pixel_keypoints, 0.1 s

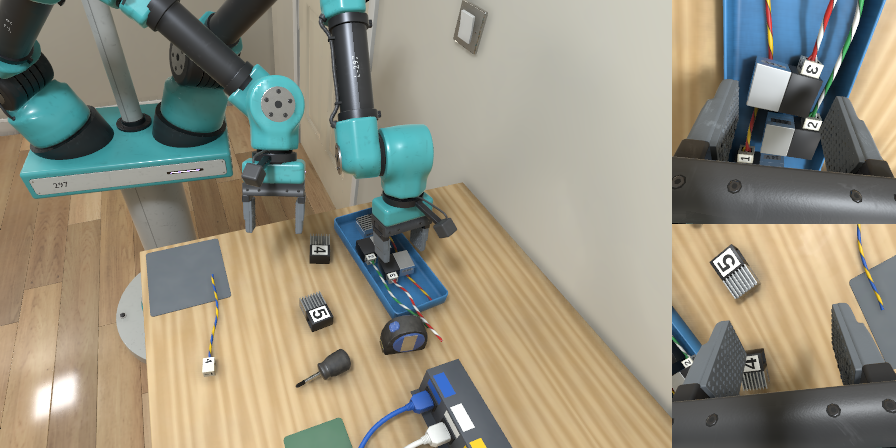R -100 -1 701, -3 97 25, -100 -2 -4, 68. L 119 41 788, 4 83 55, -91 26 -32, 65. Camera 652, 5 -71 -70

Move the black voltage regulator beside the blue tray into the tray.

R466391560491495557441493558 L577434473549530470577506495
